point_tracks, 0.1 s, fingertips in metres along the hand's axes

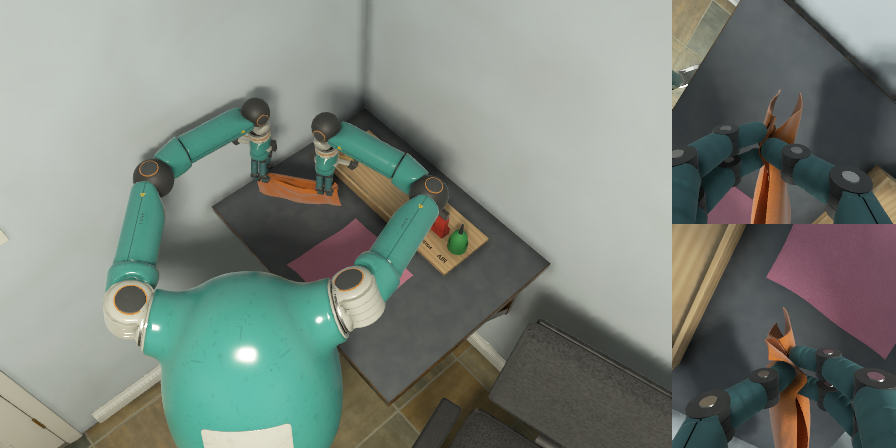R -21 -106 1730, 1 56 83, -26 80 -53, 0, tips 0 0 143, 12 12 146, -12 13 145. L -196 -149 1762, 1 55 84, 25 -81 53, 0, tips 0 -7 141, 12 -21 145, -12 -21 146. Base. Camera 1550, -2 -55 -83
0: (326.1, 156.2, 1.630)
1: (328.1, 181.6, 1.735)
2: (326.2, 187.2, 1.725)
3 thumb: (0.000, 0.000, 0.143)
4 index: (0.012, 0.012, 0.146)
5 middle: (-0.012, 0.013, 0.145)
10: (259.9, 141.4, 1.662)
11: (265.9, 166.9, 1.767)
12: (263.7, 172.4, 1.757)
13 thumb: (0.000, -0.007, 0.141)
14 index: (0.012, -0.021, 0.145)
15 middle: (-0.012, -0.021, 0.146)
base: (0.000, 0.000, 0.000)

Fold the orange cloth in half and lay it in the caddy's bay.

0: (320.2, 156.1, 1.631)
1: (322.5, 181.2, 1.736)
2: (320.6, 186.9, 1.726)
3 thumb: (0.000, 0.016, 0.133)
4 index: (0.012, -0.004, 0.140)
5 middle: (-0.012, 0.000, 0.140)
10: (253.4, 142.0, 1.661)
11: (259.8, 167.4, 1.767)
12: (257.6, 173.0, 1.756)
13 thumb: (0.000, -0.018, 0.134)
14 index: (0.012, -0.010, 0.141)
15 middle: (-0.012, -0.006, 0.141)
base: (0.000, -0.004, -0.018)
